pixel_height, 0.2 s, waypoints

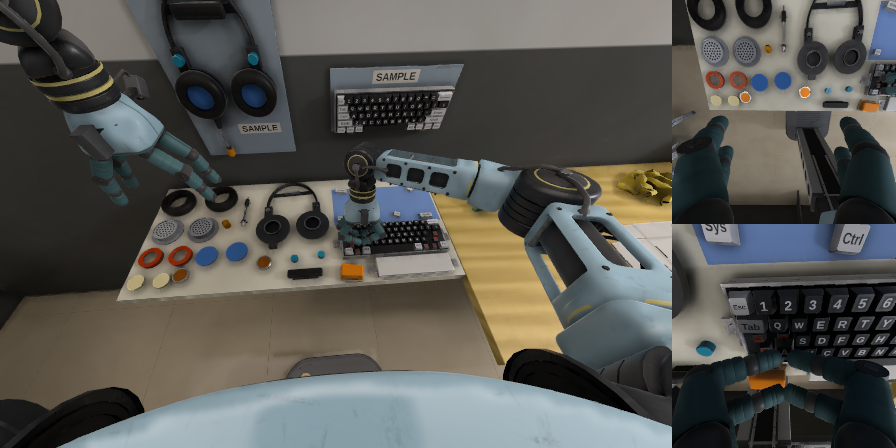R 64 516 300, 2 93 -36, 100 0 6, 4, tips 19 -9 110, 19 11 109, -19 7 108, -19 -6 108. L -265 256 250, 0 100 0, 100 0 8, 112, tips 19 66 131, 19 -66 131, -19 -66 131, -19 66 131. Camera 558, 0 82 57, 100 0 0

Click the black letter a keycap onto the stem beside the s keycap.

R359243035500500500496t500502499i500496498m500499500r500501499 L167186302
